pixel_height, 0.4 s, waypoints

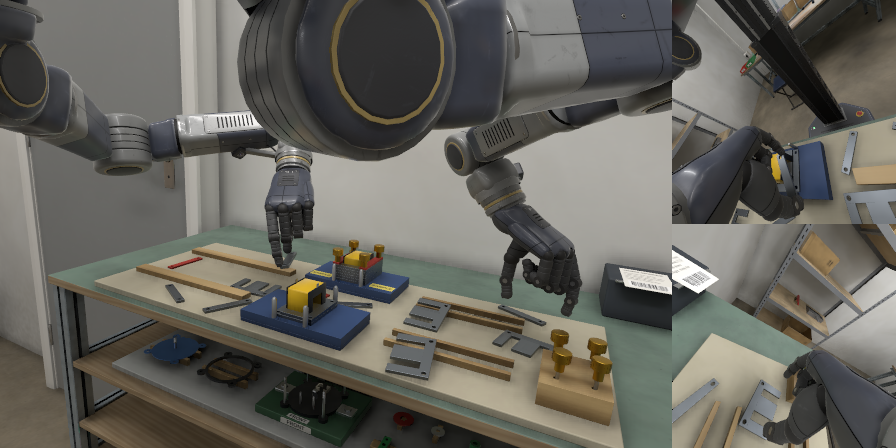R 302 239 596, 0 100 0, 74 0 -67, 46, tips 15 5 125, 15 89 126, 6 44 75, -10 40 66, -21 39 59. L -78 216 698, 8 100 -4, 6 4 100, 42, tips 15 -8 125, 15 -86 125, 6 -45 63, -10 -43 56, -22 -42 51. Base. Camera 329, 1 23 97, 100 -4 0

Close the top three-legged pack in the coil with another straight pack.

R536297091500499500501t500500500i500500500m500499499r500500499l500500499 L278278073503546497485t501478498i501522498m500500500r500501500l501501500 B500500500
